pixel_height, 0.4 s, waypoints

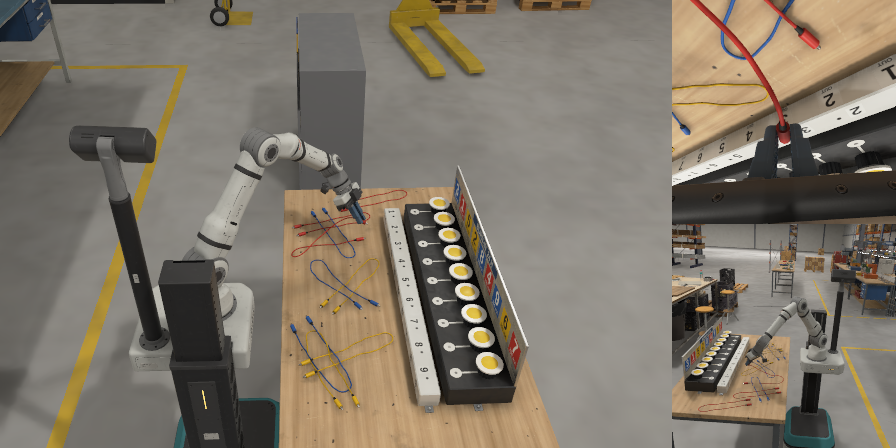R 105 1342 1748, 49 83 -26, 48 -1 88, 12. Base. Camera 1480, 1 62 79, 100 -1 0

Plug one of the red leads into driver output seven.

R358203201515567514489 B500500500
